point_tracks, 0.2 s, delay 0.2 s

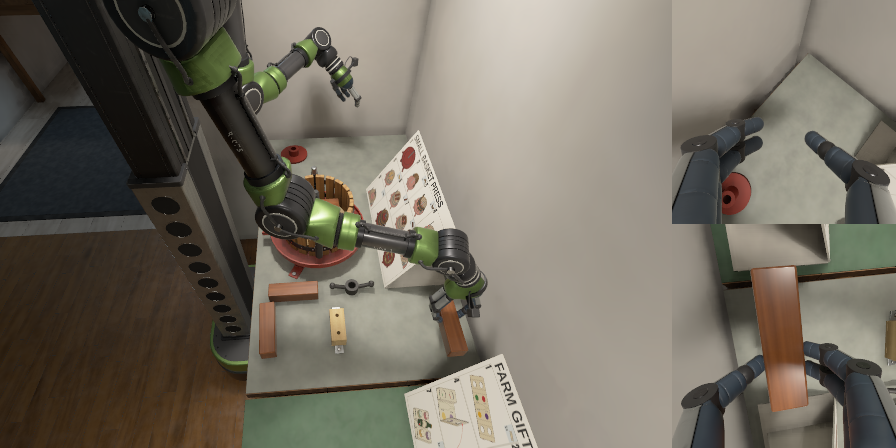R 282 223 870, -9 74 67, -99 -2 -12, 35, tips 0 -26 144, 12 26 147, -12 26 146. L 54 -455 1283, 32 36 88, 64 60 -47, 45, tips 0 31 145, 12 -30 147, -12 -30 146. Base. Camera 950, 1 -63 -78
0: (464.9, 282.8, 0.790)
1: (458.9, 312.7, 0.874)
2: (437.6, 312.8, 0.867)
3: (0.000, -0.026, 0.144)
4: (0.012, 0.026, 0.147)
5: (-0.012, 0.026, 0.146)
10: (339.8, 75.0, 1.177)
11: (355.7, 102.7, 1.267)
12: (344.0, 95.0, 1.298)
13: (0.000, 0.031, 0.145)
14: (0.012, -0.030, 0.147)
15: (-0.012, -0.030, 0.146)
base: (0.000, 0.000, 0.000)

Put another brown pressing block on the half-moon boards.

0: (463.0, 247.6, 0.731)
1: (454.0, 283.5, 0.813)
2: (437.9, 285.3, 0.804)
3: (0.000, 0.006, 0.129)
4: (0.012, -0.002, 0.137)
5: (-0.012, 0.000, 0.136)
10: (339.9, 75.0, 1.177)
11: (355.8, 102.7, 1.267)
12: (344.1, 95.0, 1.298)
14: (0.012, -0.030, 0.146)
15: (-0.012, -0.031, 0.146)
